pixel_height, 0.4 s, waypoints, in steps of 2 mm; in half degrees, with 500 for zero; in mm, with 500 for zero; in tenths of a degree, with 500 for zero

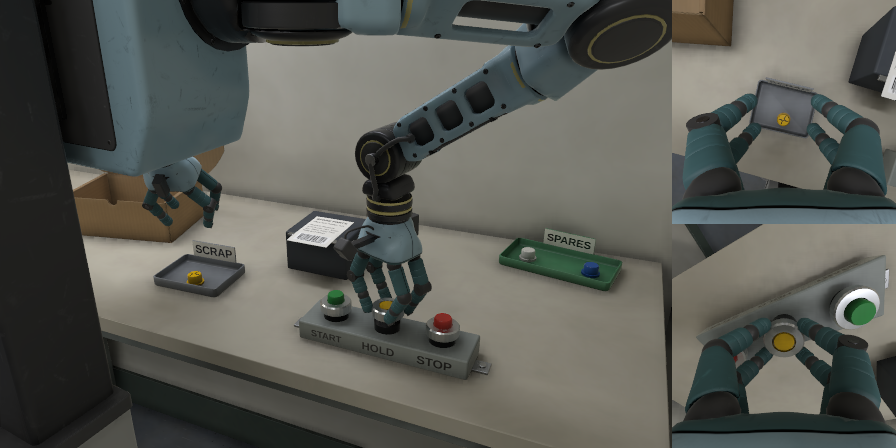R 63 430 724, 0 100 0, -67 0 74, 25, tips 19 -21 130, 19 21 131, -19 21 131, -19 -21 131. L -252 364 927, 8 88 47, 98 0 -17, 55, tips 19 36 131, 19 -35 131, -19 -35 131, -19 35 131. Base. Camera 1277, -1 39 92, 100 2 0

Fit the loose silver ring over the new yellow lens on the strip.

R387309419500500500485t499510496i500482493m500483493r500518493 L189211456500500500501t500500500i500500500r500500500 B500500500
